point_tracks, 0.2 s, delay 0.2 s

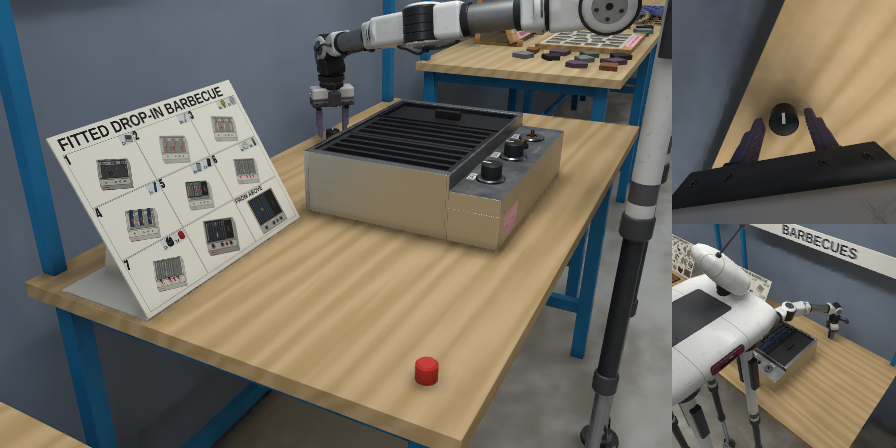R -9 -251 1792, 3 91 41, 97 -11 19, 55. Base. Camera 543, -2 -91 -42
0: (330.6, 85.7, 1.743)
1: (318.2, 131.2, 1.785)
2: (345.4, 128.8, 1.799)
base: (0.000, 0.000, 0.000)

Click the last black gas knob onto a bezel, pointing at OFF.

0: (330.9, 88.2, 1.745)
1: (325.6, 132.9, 1.791)
2: (338.4, 131.8, 1.798)
